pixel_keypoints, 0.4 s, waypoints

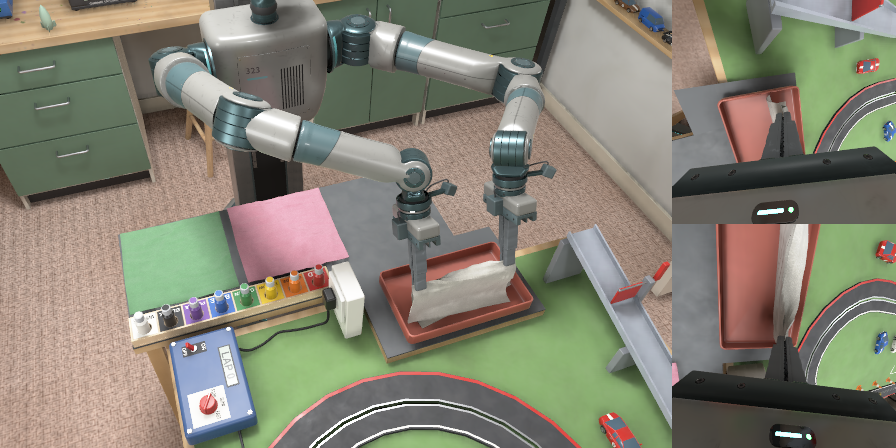R 176 125 1253, 12 88 45, 31 40 -86, 2. L 378 76 1304, 11 88 46, 31 41 -86, 2. Camera 1130, 1 -66 -75

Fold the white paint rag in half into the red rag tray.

R573511523574580522578586526 L663477523664549525660544520
